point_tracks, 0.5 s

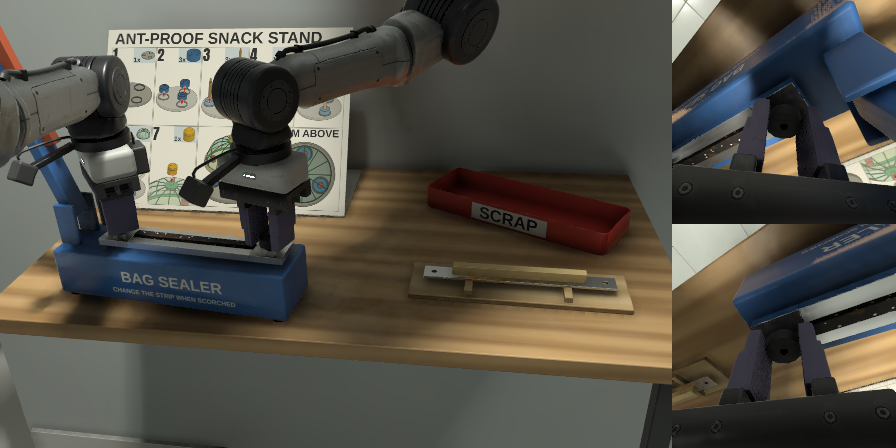R -80 12 837, 5 89 46, -87 -19 45, 27. L -281 -8 894, 5 89 45, -48 -38 79, 26. Base. Camera 488, -5 -89 -45
0: (259.1, 139.0, 0.782)
1: (284.8, 236.3, 0.826)
2: (252.8, 228.9, 0.847)
10: (98.6, 128.8, 0.840)
11: (113.6, 210.6, 0.912)
12: (122.1, 223.8, 0.876)
base: (0.000, 0.000, 0.000)

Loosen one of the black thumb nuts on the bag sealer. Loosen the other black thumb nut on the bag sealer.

0: (258.2, 138.1, 0.782)
1: (293.7, 228.6, 0.840)
2: (242.9, 235.0, 0.832)
10: (98.6, 128.2, 0.838)
11: (97.9, 213.4, 0.904)
12: (136.8, 219.7, 0.882)
